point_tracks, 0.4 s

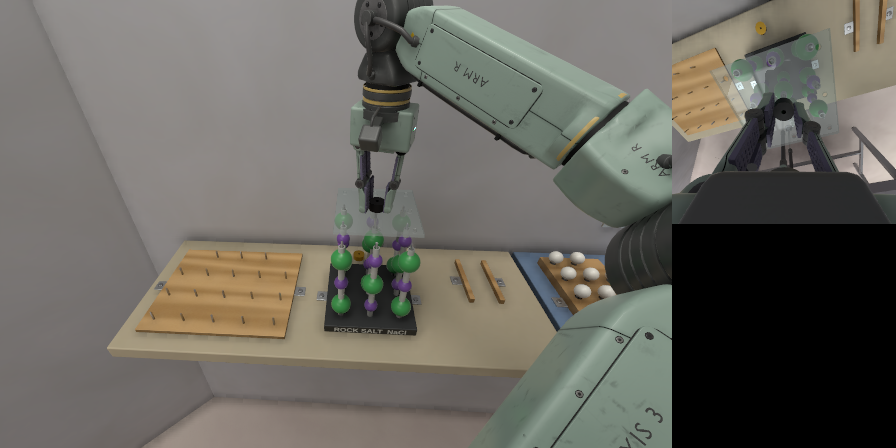R 67 -40 504, 0 81 58, 93 21 -29, 24. Camera 500, 0 -81 -58
0: (383.0, 124.1, 0.434)
1: (363.7, 195.6, 0.510)
2: (389.8, 200.5, 0.497)

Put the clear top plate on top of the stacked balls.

0: (381.9, 140.8, 0.447)
1: (364.5, 208.2, 0.523)
2: (387.2, 212.8, 0.512)
